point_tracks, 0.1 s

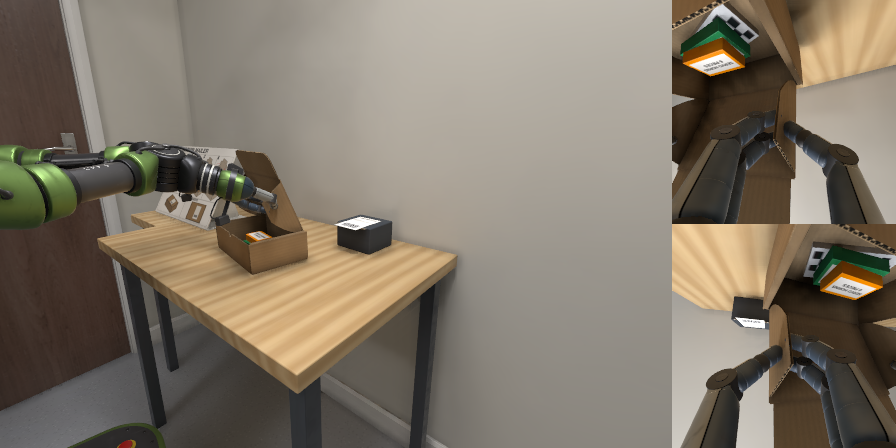R -157 -44 769, 52 28 80, -84 0 54, 0, tips 0 -9 144, 12 9 147, -12 2 144. L -283 -91 929, 81 39 43, -27 -40 87, 0, tips 0 7 144, 12 -11 147, -12 -4 145. Base. Camera 325, 0 -96 -28
0: (229.0, 185.1, 0.672)
1: (271.9, 204.1, 0.763)
2: (265.8, 204.4, 0.774)
3: (0.000, -0.009, 0.144)
4: (0.012, 0.009, 0.147)
5: (-0.012, 0.002, 0.144)
10: (194.2, 172.2, 0.877)
11: (236.2, 190.2, 0.938)
12: (236.2, 192.4, 0.921)
13: (0.000, 0.007, 0.144)
14: (0.012, -0.011, 0.147)
15: (-0.012, -0.004, 0.145)
base: (0.000, 0.000, 0.000)

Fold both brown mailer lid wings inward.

0: (218.3, 208.5, 0.668)
1: (265.0, 213.9, 0.761)
2: (259.1, 214.8, 0.772)
3: (0.000, 0.014, 0.130)
4: (0.012, -0.016, 0.133)
5: (-0.012, -0.008, 0.139)
10: (185.8, 190.4, 0.875)
11: (231.4, 198.7, 0.931)
12: (231.4, 201.7, 0.914)
13: (0.000, -0.017, 0.131)
14: (0.012, 0.017, 0.132)
15: (-0.012, 0.009, 0.138)
